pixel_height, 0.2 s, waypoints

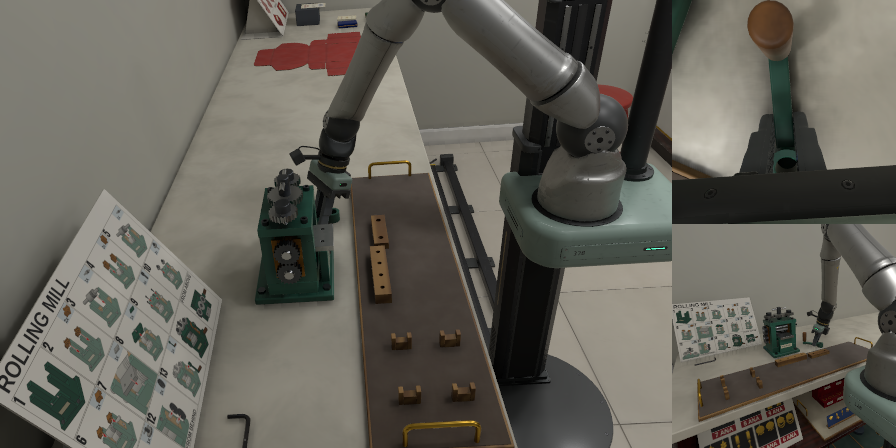R -81 702 1067, -27 95 -16, -50 0 87, 16. Base. Camera 718, -4 56 83, 100 7 0

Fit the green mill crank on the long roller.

R320215022501502498484 B500500500
